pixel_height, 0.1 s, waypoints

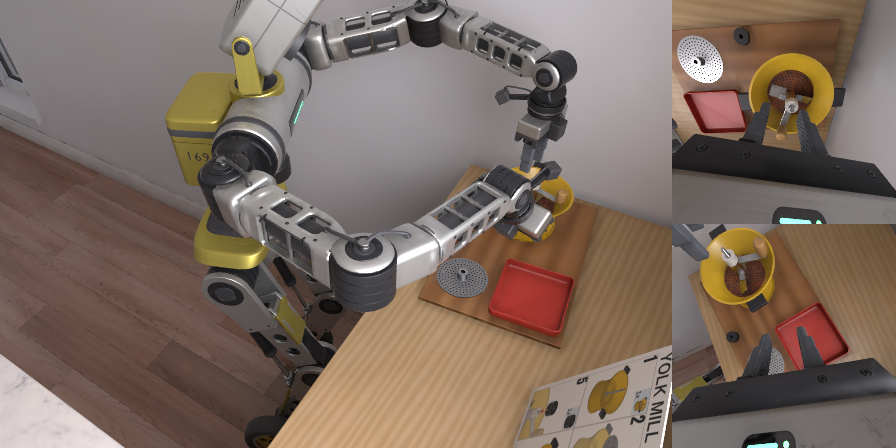R 312 772 736, 39 84 38, 70 0 -71, 36. L 366 758 918, -1 100 0, 69 1 73, 38. Base. Camera 955, -4 71 70, 100 6 0

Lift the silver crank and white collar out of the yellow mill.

R524228182 L538162185500510499500 B500500500
